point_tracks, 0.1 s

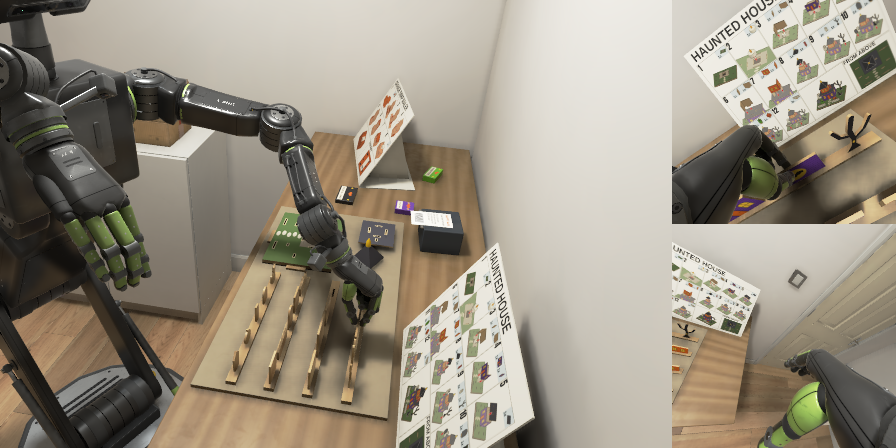R -278 35 638, -7 85 52, 83 34 -45, 96, tips 15 -12 123, 21 106 124, 4 106 125, -13 107 122, -28 104 102. L 47 198 1081, -9 90 42, -98 -14 10, 0, tips 15 -39 124, 16 -55 126, 6 -43 72, -9 -40 64, -21 -39 57. Base. Camera 806, 7 -85 -52
0: (90.0, 162.1, 0.575)
1: (78.4, 235.3, 0.664)
2: (138.6, 269.9, 0.612)
3: (0.015, -0.012, 0.123)
4: (0.021, 0.106, 0.124)
5: (0.004, 0.106, 0.125)
6: (-0.013, 0.107, 0.122)
7: (-0.028, 0.104, 0.102)
10: (364.4, 268.5, 1.030)
11: (353.2, 317.9, 1.082)
12: (362.7, 319.5, 1.080)
13: (0.015, -0.039, 0.124)
14: (0.016, -0.055, 0.126)
15: (0.006, -0.043, 0.072)
16: (-0.009, -0.040, 0.064)
17: (-0.021, -0.039, 0.057)
base: (0.000, 0.000, 0.000)

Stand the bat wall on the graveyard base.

0: (89.8, 161.8, 0.576)
1: (78.2, 235.1, 0.664)
2: (138.4, 269.6, 0.612)
10: (364.7, 266.7, 1.028)
11: (353.2, 316.3, 1.079)
12: (363.1, 317.9, 1.077)
13: (0.015, -0.045, 0.123)
14: (0.017, -0.049, 0.125)
15: (0.006, -0.043, 0.069)
16: (-0.010, -0.040, 0.062)
17: (-0.021, -0.040, 0.055)
